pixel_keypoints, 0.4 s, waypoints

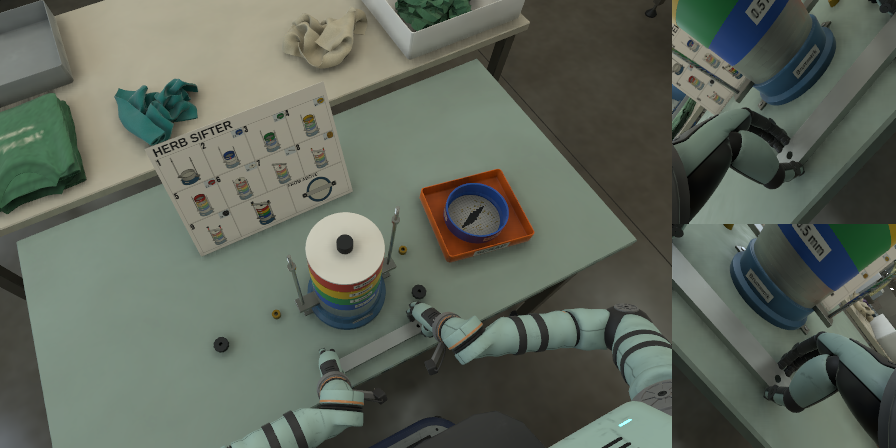R 188 229 1059, 3 46 89, -53 -75 41, 23, tips 13 23 104, 17 59 105, 4 58 104. L -6 319 1020, 3 46 89, 34 83 -45, 23, tips 14 -23 104, 18 -59 105, 4 -58 104. Base. Camera 1062, -3 -46 -89

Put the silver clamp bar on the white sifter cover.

R592614452588649460581632455t503530488i500479493m499490497 L493691451498720459493701453t503465483i499526490m500511496 B499501500
